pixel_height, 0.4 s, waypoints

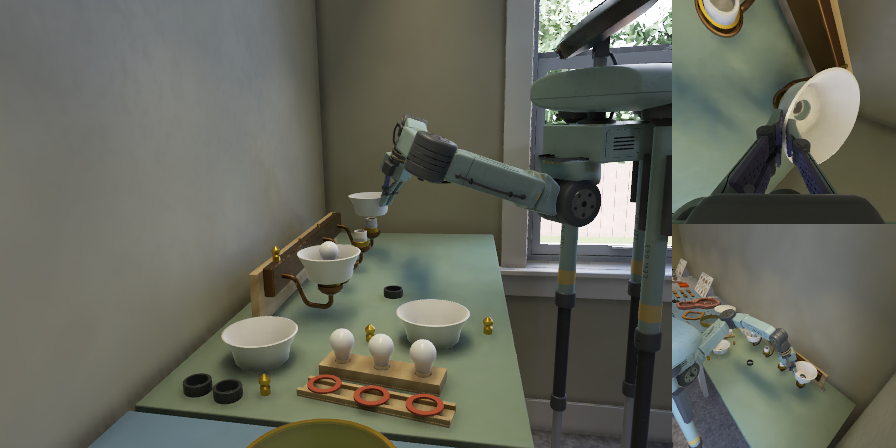R 140 267 1576, -30 88 37, -56 -48 68, 3. Base. Camera 454, -1 21 98, 100 5 0

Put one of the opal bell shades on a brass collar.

R384206164500500500497 B500500500
